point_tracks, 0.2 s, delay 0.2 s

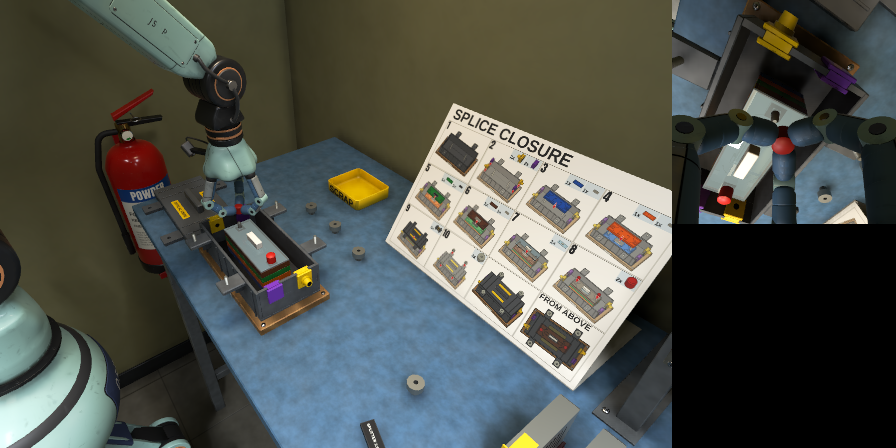R -182 -23 828, 2 80 60, 81 -36 46, 10, tips 0 -13 132, 10 6 133, -12 7 132. Base. Camera 581, -2 -80 -60
0: (227.8, 153.9, 0.756)
1: (231.2, 213.5, 0.821)
2: (245.7, 207.9, 0.835)
3: (0.000, -0.013, 0.132)
4: (0.010, 0.006, 0.133)
5: (-0.012, 0.007, 0.132)
base: (0.000, 0.000, 0.000)

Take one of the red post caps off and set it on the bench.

0: (249.7, 125.9, 0.822)
1: (253.4, 182.3, 0.889)
2: (262.1, 179.2, 0.899)
3: (0.000, -0.005, 0.126)
4: (-0.004, -0.002, 0.120)
5: (0.002, -0.002, 0.120)
